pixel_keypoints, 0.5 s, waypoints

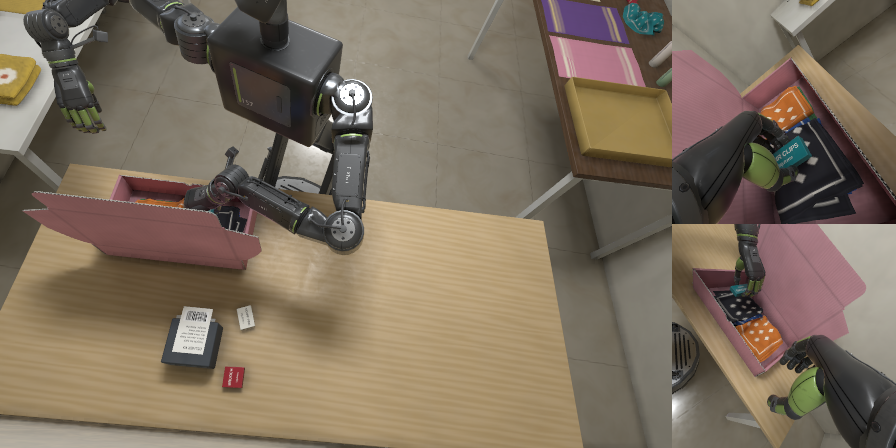R -633 -283 986, -10 42 90, 33 87 -37, 50, tips 15 14 124, 21 79 125, 4 79 125, -12 80 122, -28 82 109. L -368 -39 1053, -9 42 90, 100 6 7, 30, tips 15 -23 124, 21 -68 125, 4 -68 125, -12 -67 122, -28 -64 109. Base. Camera 1082, 10 -42 -90

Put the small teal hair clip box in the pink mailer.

R240290500263328499265354501t500500500i500500500m500500500r500500500l500499501 L327440523346473520334471521t500485497i499509498m500505498r500504499l500500500 B500500500
